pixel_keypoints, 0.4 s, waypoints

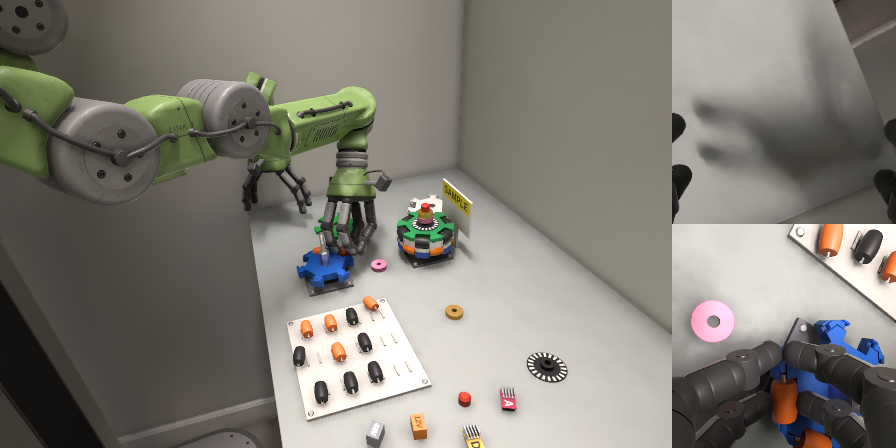R 26 45 824, -2 100 7, -70 3 -72, 0, tips 18 -8 145, 18 7 144, -18 15 146, -18 -15 146. L -137 -49 1020, 10 86 51, -96 -5 29, 123, tips 18 70 147, 18 -69 147, -18 -69 147, -18 69 147. Base. Camera 513, -10 -85 -51

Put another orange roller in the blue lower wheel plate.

R514439501522532515503535486t500484501i500517502m500511501r500491500 L432397500415466499468470501t500500500i500500500m500500500r500500500 B500500500
